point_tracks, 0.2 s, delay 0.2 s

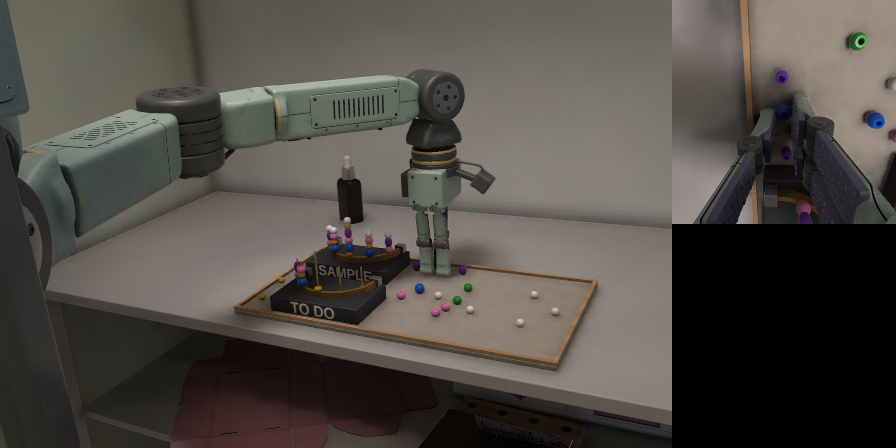R 152 54 1081, 8 95 32, -46 32 -83, 13. Base. Camera 431, -8 -95 -32
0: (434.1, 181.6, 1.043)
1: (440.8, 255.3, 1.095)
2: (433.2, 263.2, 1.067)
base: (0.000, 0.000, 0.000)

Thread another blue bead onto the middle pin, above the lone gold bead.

0: (422.2, 168.2, 1.026)
1: (429.3, 243.9, 1.077)
2: (421.9, 251.0, 1.052)
